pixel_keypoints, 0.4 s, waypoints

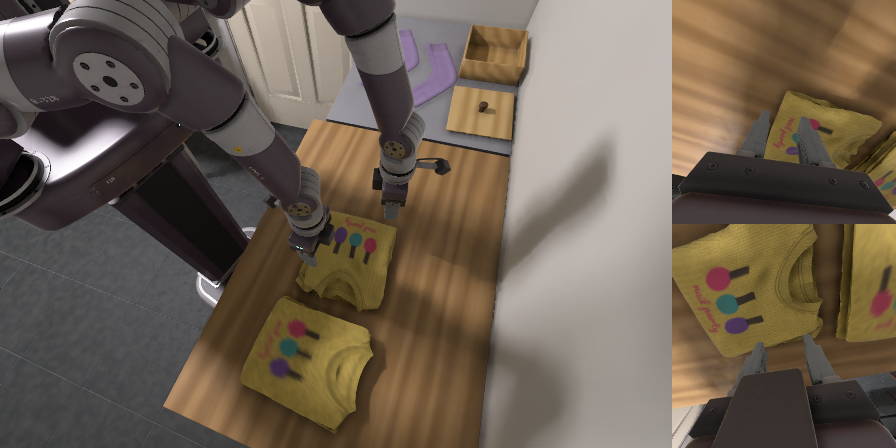R -44 56 691, 6 49 87, -37 82 -43, 53. L 129 -43 719, 7 48 87, -16 87 -47, 40. Base. Camera 728, -7 -48 -87

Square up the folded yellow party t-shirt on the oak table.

R477471568488494555478529562 L555445510548509507553473510 B500500500
